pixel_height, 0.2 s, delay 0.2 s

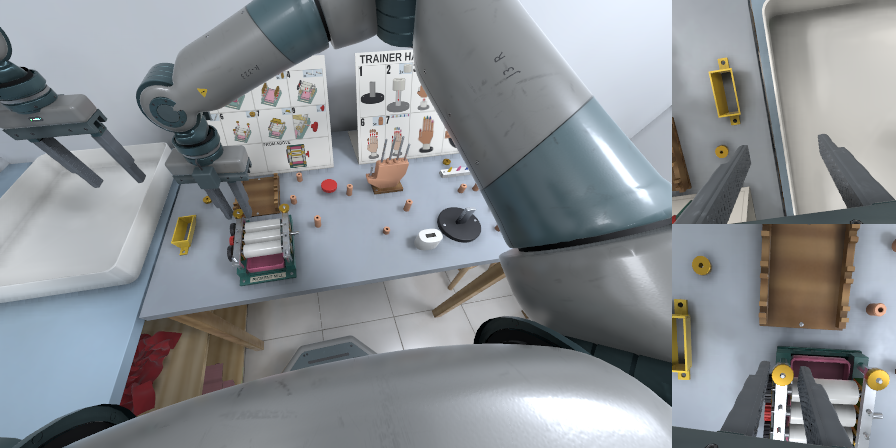R -229 417 326, 0 100 0, 100 0 8, 33. L -488 352 371, 0 100 1, -99 0 -17, 80. Camera 499, 0 82 57, 100 0 0

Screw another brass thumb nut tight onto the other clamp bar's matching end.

R237211081500369501500 L116177147
